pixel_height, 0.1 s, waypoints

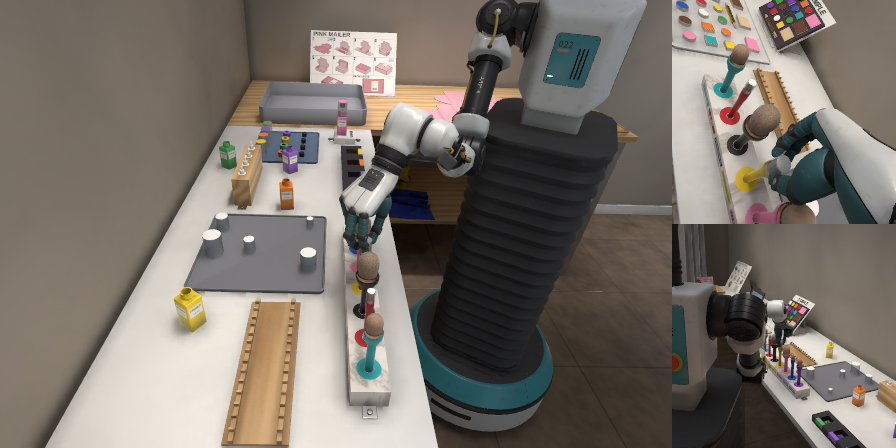R 73 461 608, 0 100 -2, -70 -2 -71, 16, tips 15 30 124, 24 60 126, 6 62 125, -10 43 56, -22 42 50. Base. Camera 620, 2 57 82, 100 -3 0

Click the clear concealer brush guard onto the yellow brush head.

R366241159501500501486t500501499i499500499m500499499r501499501l500500500 B501500500
